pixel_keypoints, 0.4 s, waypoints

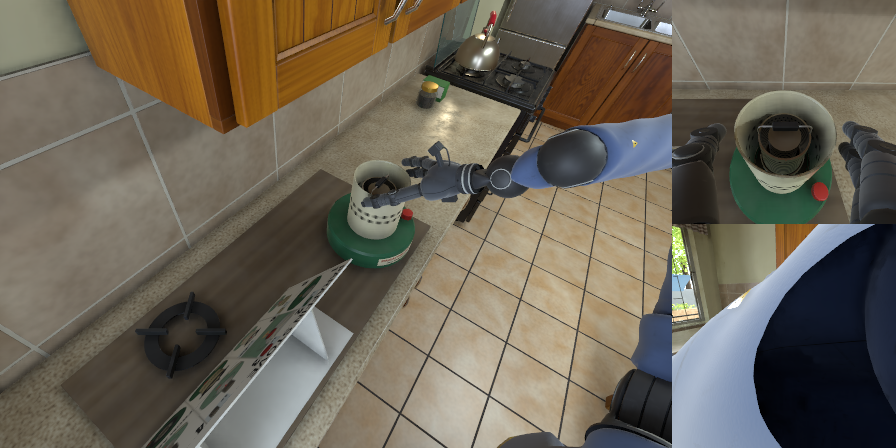R 134 -97 781, -67 -5 74, 64 -54 55, 152, tips 0 -89 177, 15 87 179, -15 87 178. Camera 739, 8 -66 -75

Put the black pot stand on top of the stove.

R593421411533466443559401407t500515500i500480500m500479500
